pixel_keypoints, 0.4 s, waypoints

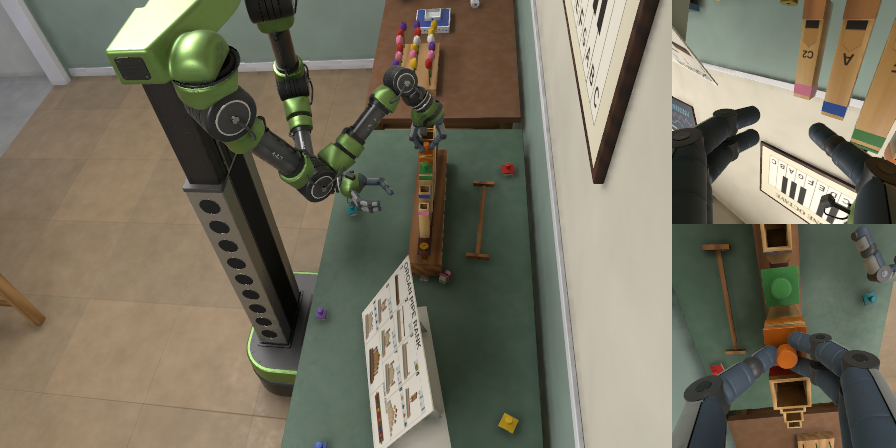R 265 -229 1655, 12 64 76, -98 -4 19, 8, tips 0 -13 145, 12 12 146, -12 11 146. L 136 -75 1679, 75 39 -54, 64 -65 42, 43, tips 0 31 145, 12 -29 146, -12 -29 146. Base. Camera 1481, -14 -64 -76

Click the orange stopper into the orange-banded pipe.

R589341510592388510587389509t500509496i500492496m500494497 L514439500550451499540470501t500500500i500500500m500500500 B500500500
